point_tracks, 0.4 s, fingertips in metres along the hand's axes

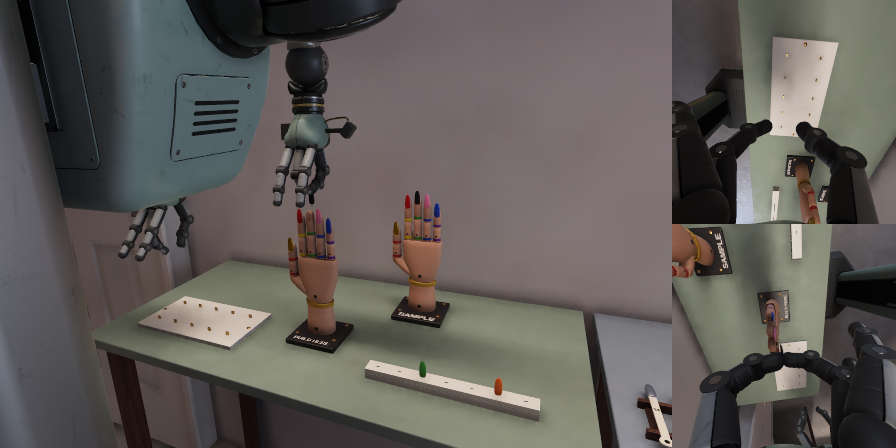R -48 -58 807, 2 98 19, -44 18 -88, 0, tips 0 -9 129, 23 78 145, 0 6 130, -23 78 145. L -348 42 901, 5 96 27, 43 -27 86, 27, tips 0 23 145, 23 -101 131, 0 -21 147, -23 -100 131. Base. Camera 473, -5 -96 -27
0: (307.9, 128.0, 0.784)
1: (312.3, 192.0, 0.816)
2: (307.1, 193.3, 0.798)
3 thumb: (0.000, -0.009, 0.129)
4 index: (0.023, 0.078, 0.145)
5 middle: (0.000, 0.006, 0.130)
6 ring: (-0.023, 0.078, 0.145)
10: (162.2, 186.9, 0.868)
11: (179.6, 239.3, 0.921)
12: (162.6, 246.0, 0.881)
13 thumb: (0.000, 0.023, 0.145)
14 index: (0.023, -0.101, 0.131)
15 middle: (0.000, -0.021, 0.147)
16 ring: (-0.023, -0.100, 0.131)
base: (0.000, 0.000, 0.000)

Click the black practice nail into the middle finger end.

0: (304.0, 135.0, 0.799)
1: (308.4, 197.6, 0.831)
2: (303.2, 199.0, 0.813)
3 thumb: (0.000, 0.004, 0.119)
5 middle: (0.000, -0.016, 0.114)
10: (162.6, 186.9, 0.868)
11: (179.9, 239.2, 0.921)
12: (163.0, 246.0, 0.881)
13 thumb: (0.000, 0.023, 0.144)
14 index: (0.023, -0.103, 0.129)
15 middle: (0.000, -0.021, 0.146)
16 ring: (-0.023, -0.103, 0.128)
